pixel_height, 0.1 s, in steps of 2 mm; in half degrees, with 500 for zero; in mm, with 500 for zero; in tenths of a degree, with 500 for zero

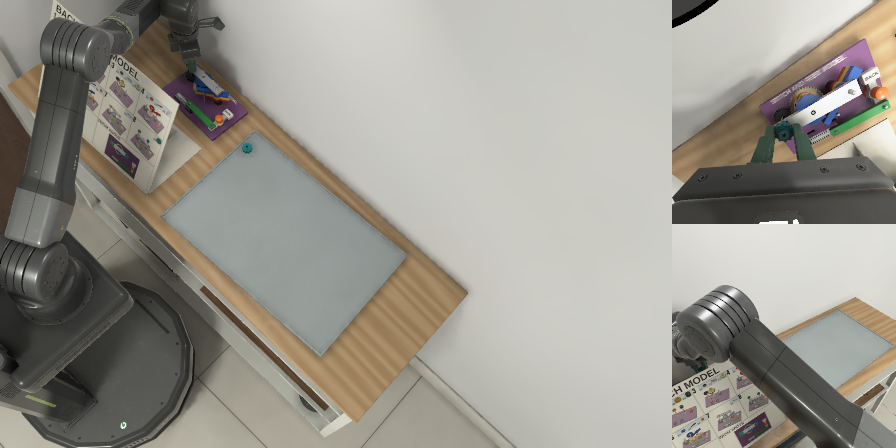R -230 1440 1034, 0 100 0, 31 0 -95, 25. Base. Camera 2376, 10 92 37, 99 -11 0

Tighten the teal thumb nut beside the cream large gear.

R190062468500550500475 B500500500
